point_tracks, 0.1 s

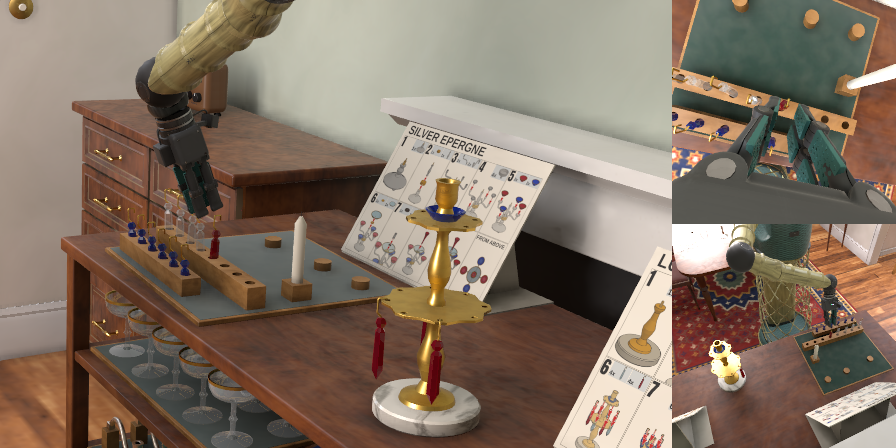R -236 -40 1991, 25 86 43, 51 26 -82, 22. Base. Camera 657, 7 -96 -26
0: (181.1, 139.9, 1.939)
1: (197.4, 197.6, 2.008)
2: (207.2, 203.3, 1.974)
base: (0.000, 0.000, 0.000)

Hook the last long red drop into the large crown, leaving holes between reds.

0: (182.1, 148.0, 1.942)
1: (198.3, 205.2, 2.011)
2: (208.2, 211.1, 1.977)
